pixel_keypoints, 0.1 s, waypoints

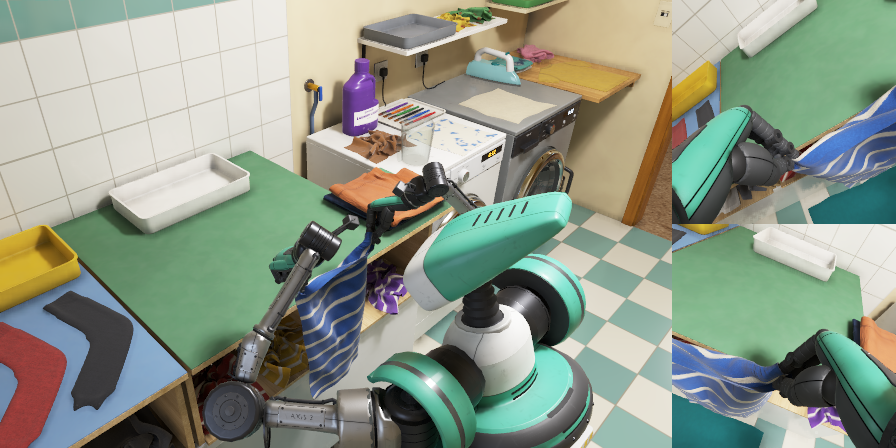R 93 38 1369, -25 92 32, -70 -39 59, 0, tips 18 47 123, 26 52 126, 5 40 121, -10 43 56, -22 42 51. L -79 135 1218, 7 78 62, 70 40 -59, 0, tips 14 -43 124, 25 -49 125, 6 -49 125, -10 -43 56, -22 -42 51. Base. Camera 1791, 0 -83 -55

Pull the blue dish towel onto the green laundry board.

R551453502542524501534517504t504539474i489474486m498486490r499500499l501499501 L455528500464593500458587500t508458472i492522488m498520486r500500500l501501501 B500499500
